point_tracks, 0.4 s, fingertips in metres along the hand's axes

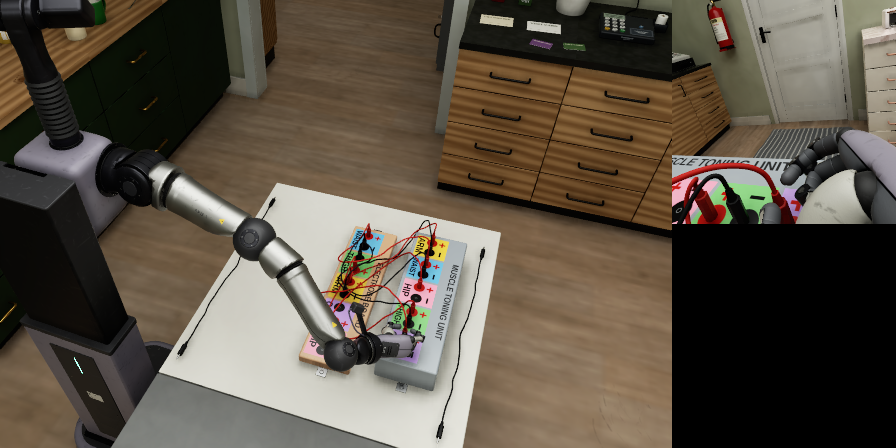R 158 233 1306, 32 -24 92, 93 26 -25, 10, tips 15 23 91, 14 56 91, 5 36 62, -8 34 55. Base. Camera 1185, 1 -72 -69
0: (393.3, 350.4, 1.196)
1: (398.9, 325.0, 1.310)
2: (411.8, 329.0, 1.303)
3 thumb: (0.015, 0.023, 0.091)
4 index: (0.014, 0.056, 0.091)
5 middle: (0.005, 0.036, 0.062)
6 ring: (-0.008, 0.034, 0.055)
base: (0.000, 0.000, 0.000)

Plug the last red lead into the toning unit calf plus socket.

0: (393.9, 349.2, 1.195)
1: (401.3, 324.4, 1.308)
2: (410.6, 327.4, 1.303)
3 thumb: (0.015, 0.028, 0.091)
4 index: (0.016, 0.047, 0.092)
